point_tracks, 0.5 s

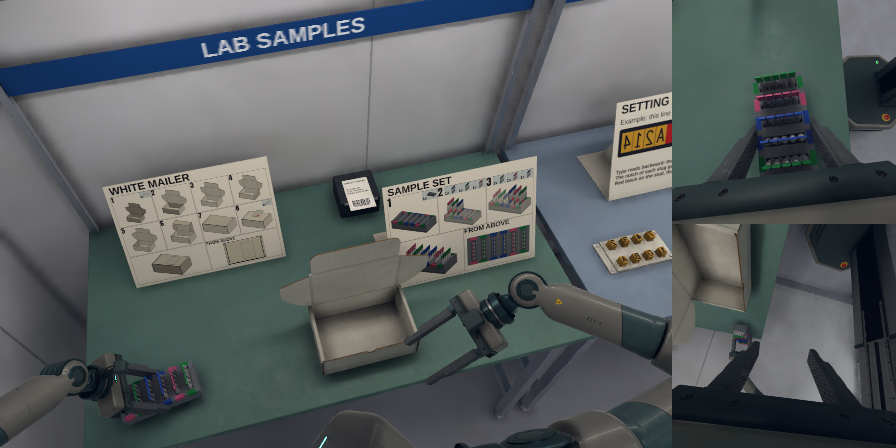R 176 280 1095, -76 59 27, 39 75 -53, 80. L -421 397 1260, 45 35 82, 40 75 -54, 79. Base. Camera 1292, -2 -58 -81
0: (468.7, 327.4, 1.063)
1: (409.1, 337.8, 1.122)
2: (432.3, 380.6, 1.069)
10: (118.0, 385.0, 1.161)
11: (162.3, 409.8, 1.233)
12: (153.2, 371.5, 1.286)
base: (0.000, 0.000, 0.000)

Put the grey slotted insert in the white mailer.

0: (469.0, 327.6, 1.063)
1: (409.4, 338.0, 1.122)
2: (432.6, 380.8, 1.068)
10: (154.8, 366.1, 1.124)
11: (196.8, 390.0, 1.199)
12: (189.3, 358.4, 1.243)
